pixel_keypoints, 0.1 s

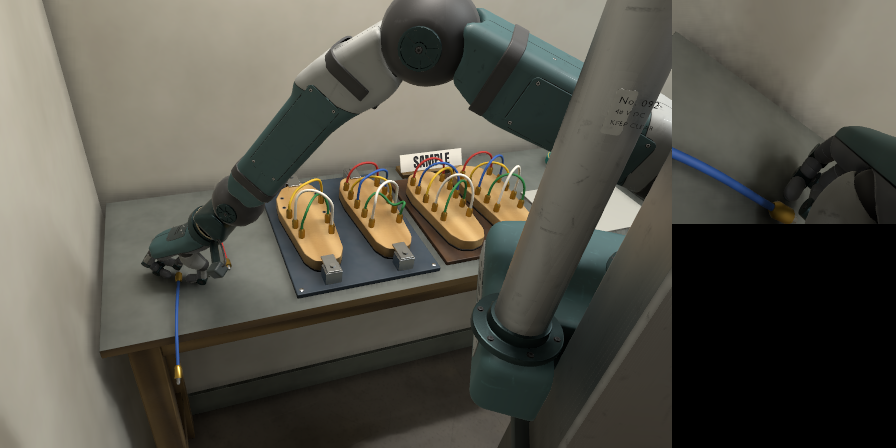R -270 96 872, -8 68 73, -98 -19 7, 15, tips 17 26 106, 17 68 107, 7 43 74. Base. Camera 612, 6 -79 -61

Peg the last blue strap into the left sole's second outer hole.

R333513502353584502337579501t500504501i500495500m500500500 B500500500
